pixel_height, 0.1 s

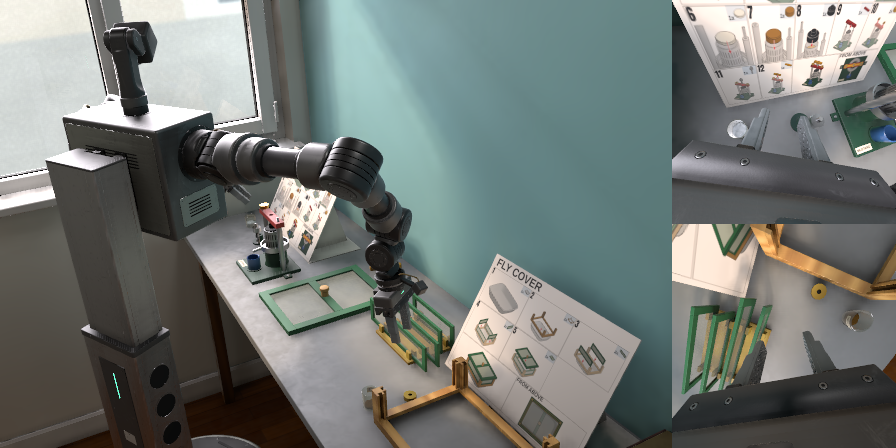R 87 879 1316, 13 99 -6, -51 2 -86, 52. L -382 854 2175, 67 74 -1, -1 0 -100, 40. Base. Camera 1002, -3 41 91, 100 7 0

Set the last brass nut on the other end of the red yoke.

R402343110503523505500 L245197148 B500500500
